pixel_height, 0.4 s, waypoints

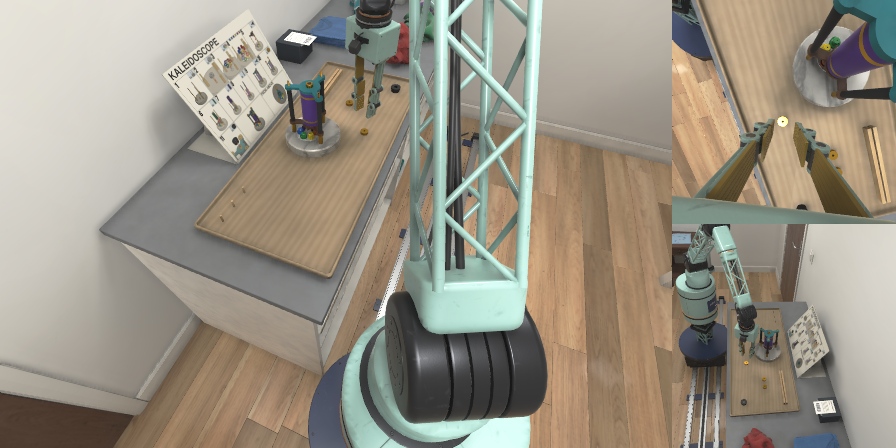R 91 604 873, -1 100 -1, -68 0 74, 40. Base. Camera 718, 0 82 57, 100 0 0

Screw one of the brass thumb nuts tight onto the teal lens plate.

R364126032502500499500 B500500500
